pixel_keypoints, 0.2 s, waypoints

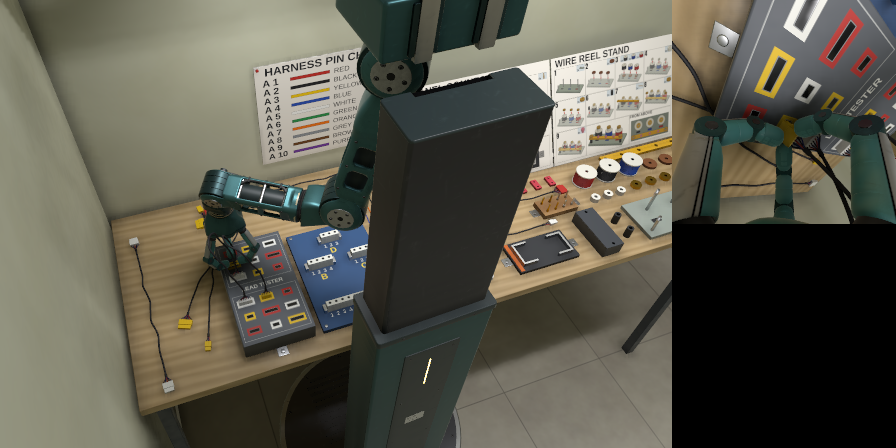R -240 91 1378, 10 85 52, 32 47 -82, 18, tips 0 -10 130, 18 10 136, -18 10 136. Base. Camera 1924, 2 -67 -75

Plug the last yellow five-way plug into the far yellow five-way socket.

R387492498396551497398560506t500500500i482490486m518490486 B500500500
